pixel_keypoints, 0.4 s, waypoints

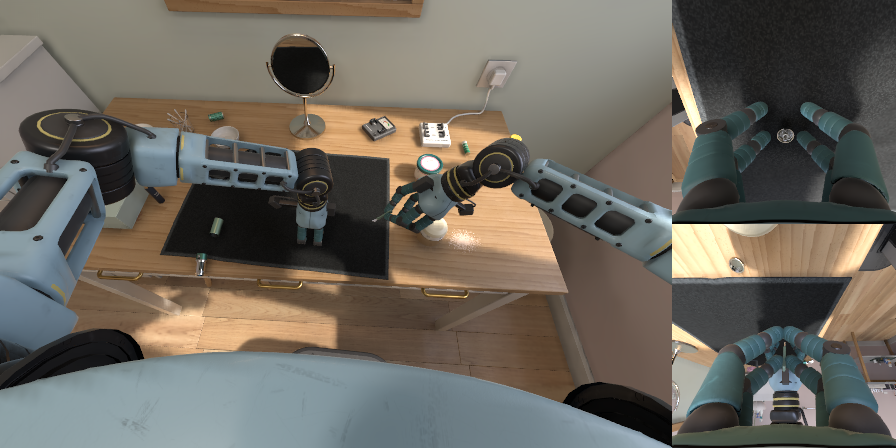R 128 -17 584, -57 35 74, -10 87 -49, 0, tips 19 -7 131, 19 6 130, -19 8 131, -19 -8 131. L -59 15 678, -8 48 88, 9 -87 48, 33, tips 19 25 131, 19 -25 131, -19 -23 131, -19 23 131. Base. Head 6 60. Camera 618, 0 -50 -87

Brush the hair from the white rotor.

R615447490564479491564490491t500502499i500497499m500495499r500505499 L482460470482490472480514476t500499500i500501500m500500500r500501500 B500500500
